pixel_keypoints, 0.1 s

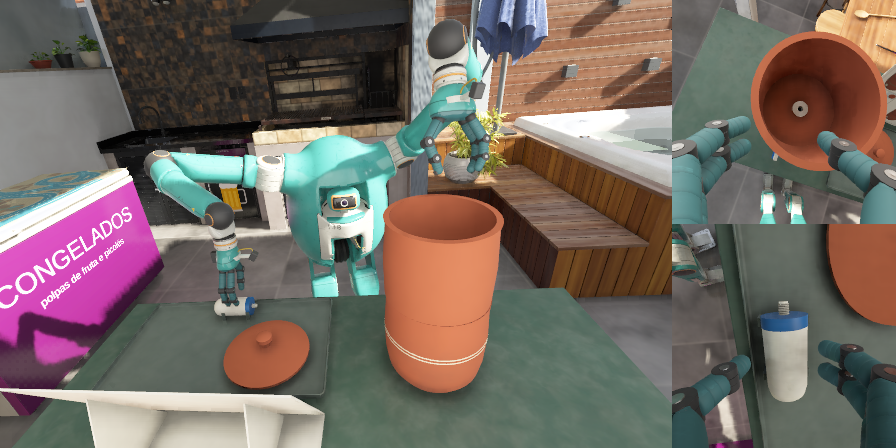R -283 196 938, 8 93 36, -5 36 -93, 62, tips 0 -40 146, 12 39 147, -12 39 147. L 231 -112 632, 9 99 4, -97 10 -22, 61, tips 0 40 145, 12 -38 147, -12 -38 146. Base. Camera 639, -8 -89 -44

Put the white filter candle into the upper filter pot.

R393558510405603504397625513t500500500i500500500m500500500 L597303508572396526611399531t500500500i500500500m500500500 B500500500
